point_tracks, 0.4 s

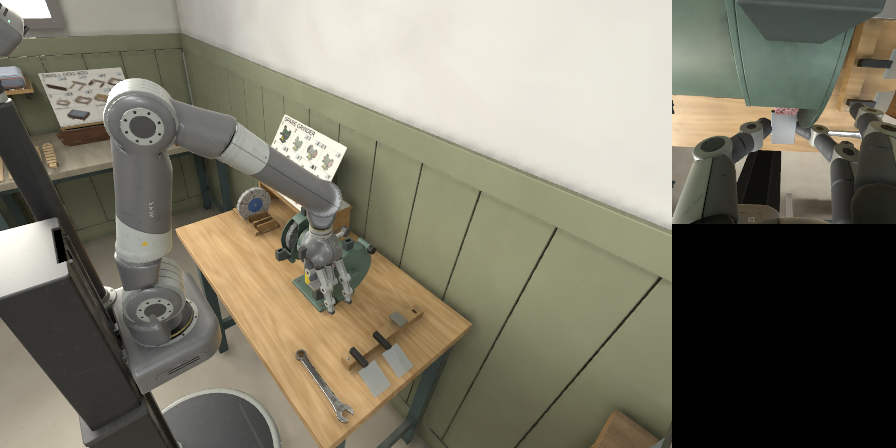R -49 165 969, -6 81 58, 63 48 -61, 28, tips 0 -28 176, 30 95 176, 0 24 178, -30 94 177. Base. Camera 882, 5 -81 -58
0: (319.1, 248.5, 0.899)
1: (312.9, 275.8, 0.983)
2: (323.0, 285.7, 0.954)
3: (0.000, -0.028, 0.176)
4: (0.030, 0.095, 0.176)
5: (0.000, 0.024, 0.178)
6: (-0.030, 0.094, 0.177)
base: (0.000, 0.000, 0.000)

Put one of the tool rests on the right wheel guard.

0: (318.8, 249.6, 0.900)
1: (314.3, 278.3, 0.981)
2: (321.3, 285.2, 0.960)
3: (0.000, -0.016, 0.172)
4: (0.030, 0.094, 0.176)
5: (0.000, 0.007, 0.172)
